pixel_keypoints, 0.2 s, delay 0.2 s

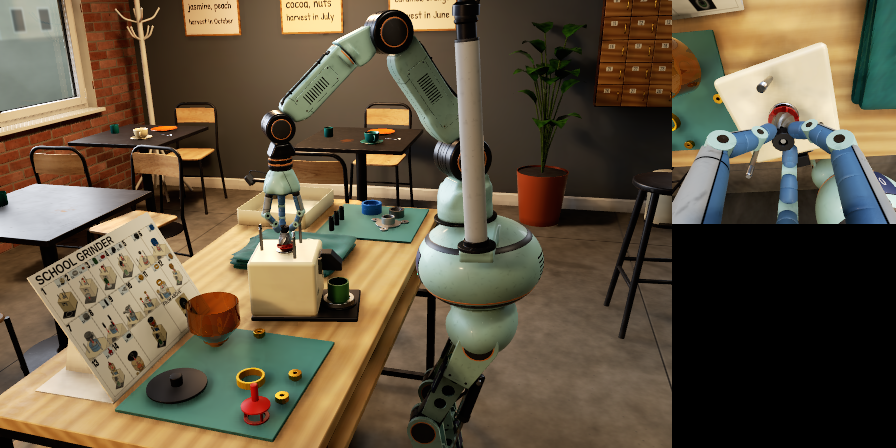R -131 5 1565, 3 95 32, 79 -22 57, 18, tips 0 -18 146, 15 5 145, -11 14 146. Base. Camera 738, -3 -94 -33

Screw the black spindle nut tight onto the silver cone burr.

R445433499440504498455498500t500498499i503502500m496501500
